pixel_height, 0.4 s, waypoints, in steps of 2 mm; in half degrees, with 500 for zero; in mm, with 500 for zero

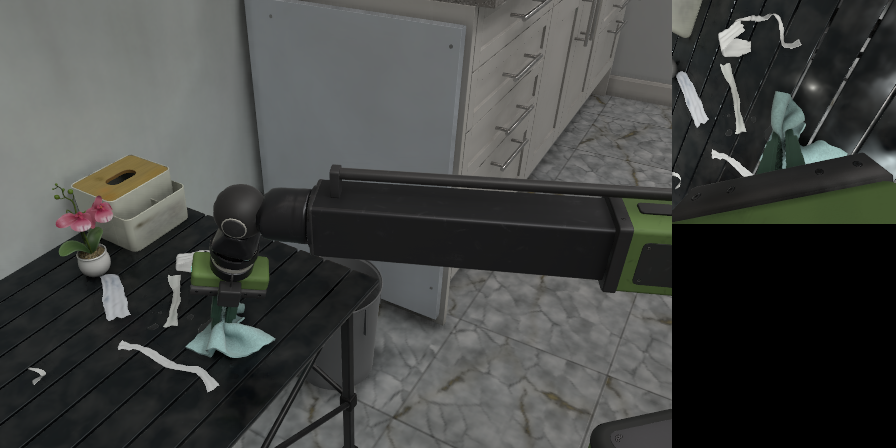R -202 689 739, -25 95 19, 96 23 14, 8. Camera 1208, -1 56 83, 100 2 0

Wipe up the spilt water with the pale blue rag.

R209311259500500501497
